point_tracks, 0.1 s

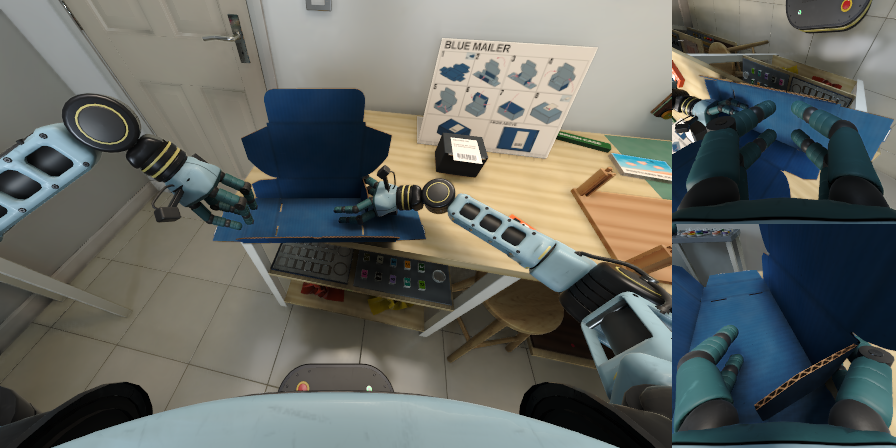R 32 -65 599, -89 -3 46, 32 -76 57, 95, tips 19 -56 131, 19 56 131, -19 56 131, -19 -57 131. L -184 -19 443, 51 51 69, -86 32 40, 15, tips 18 15 131, 19 -16 131, -19 -16 131, -19 16 131. Base. Head 0 53. Camera 1267, 0 -60 -80
0: (392.0, 197.2, 0.543)
1: (340.3, 214.3, 0.566)
2: (352.9, 184.3, 0.631)
3: (0.019, -0.056, 0.131)
4: (0.019, 0.056, 0.131)
5: (-0.019, 0.056, 0.131)
6: (-0.019, -0.057, 0.131)
10: (182.5, 173.3, 0.360)
11: (236.1, 216.3, 0.450)
12: (248.3, 210.5, 0.436)
13: (0.018, 0.015, 0.131)
14: (0.019, -0.016, 0.131)
15: (-0.019, -0.016, 0.131)
16: (-0.019, 0.016, 0.131)
base: (0.000, 0.000, 0.000)
head: (0.000, 0.923)

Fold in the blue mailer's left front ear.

0: (390.8, 199.7, 0.547)
1: (339.9, 216.5, 0.573)
2: (352.4, 186.1, 0.636)
4: (0.019, 0.055, 0.131)
5: (-0.019, 0.057, 0.131)
6: (-0.019, -0.053, 0.132)
10: (161.6, 197.2, 0.351)
11: (225.2, 235.0, 0.435)
12: (232.9, 230.8, 0.424)
13: (0.018, 0.013, 0.130)
14: (0.019, -0.014, 0.130)
15: (-0.019, -0.015, 0.130)
16: (-0.019, 0.014, 0.130)
